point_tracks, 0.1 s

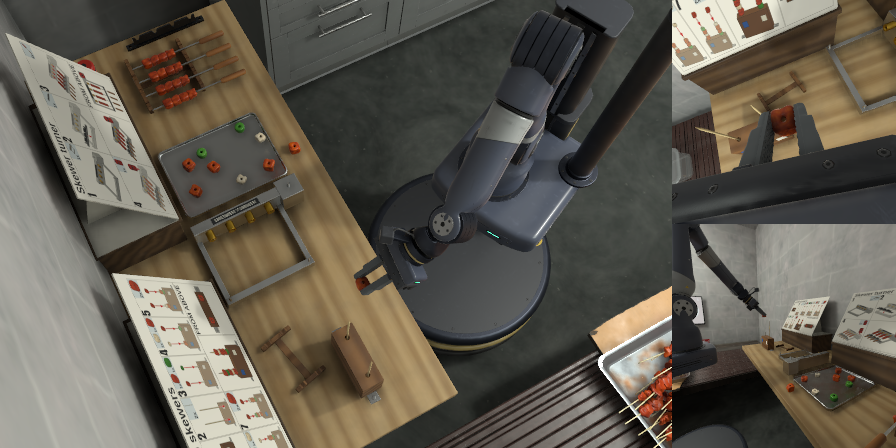R 56 114 1422, -69 51 52, -37 -86 35, 24. Base. Camera 1621, 2 -39 -92
0: (409.2, 251.2, 1.359)
1: (367.9, 291.5, 1.414)
2: (359.3, 271.5, 1.430)
base: (0.000, 0.000, 0.000)

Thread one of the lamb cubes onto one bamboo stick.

0: (427.8, 270.2, 1.342)
1: (386.4, 311.1, 1.396)
2: (377.5, 293.8, 1.409)
